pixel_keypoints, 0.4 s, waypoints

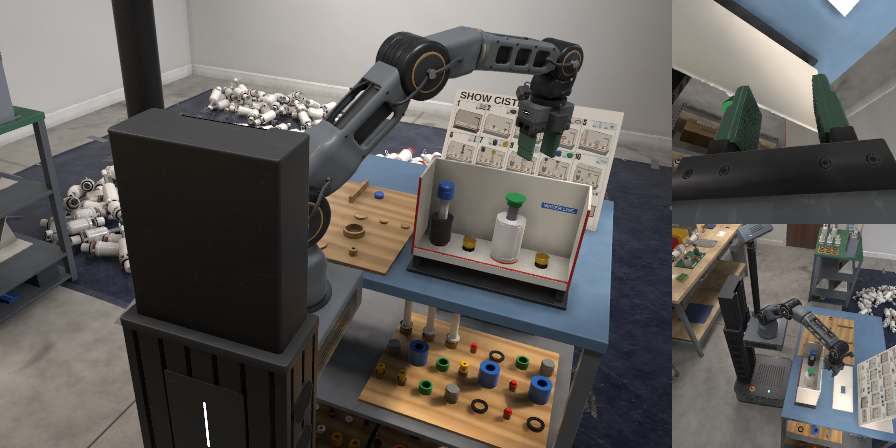R 416 -151 1213, -4 88 48, 93 -15 35, 48. Base. Camera 701, 3 -87 -48

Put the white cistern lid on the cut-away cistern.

R711313531687400521709388538 B500500500
